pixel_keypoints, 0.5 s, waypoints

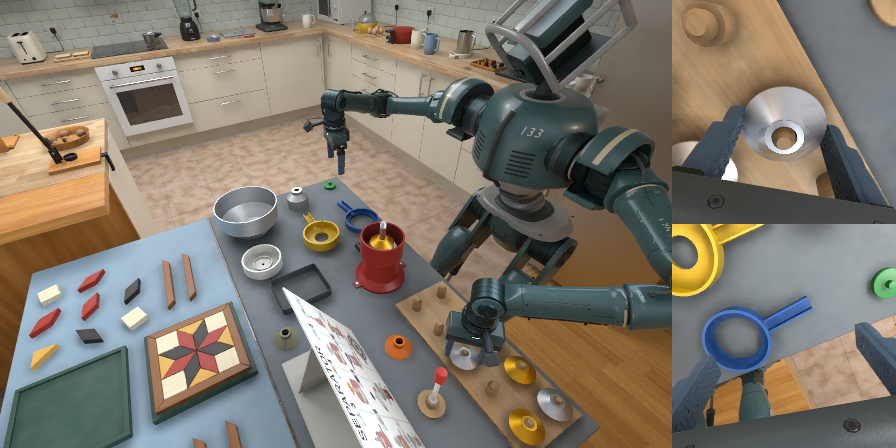R 0 -210 1142, 3 77 64, -29 -60 74, 110. L 298 302 780, 3 77 64, -96 -16 23, 63. Base. Camera 779, -4 -77 -64

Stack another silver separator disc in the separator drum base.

R498357500 L641624466611665468645678470 B500500500
